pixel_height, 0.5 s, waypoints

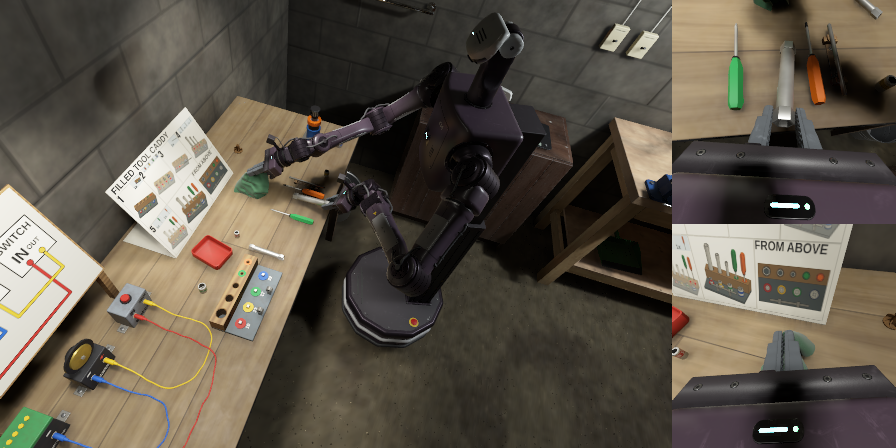R -186 1000 964, -83 55 -7, -7 2 100, 2. L 101 1044 881, -61 73 30, 42 -1 91, 27. Base. Camera 1100, 10 79 60, 99 -13 0

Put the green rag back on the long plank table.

R250182041501500500498 L327206024508487522473 B500500500
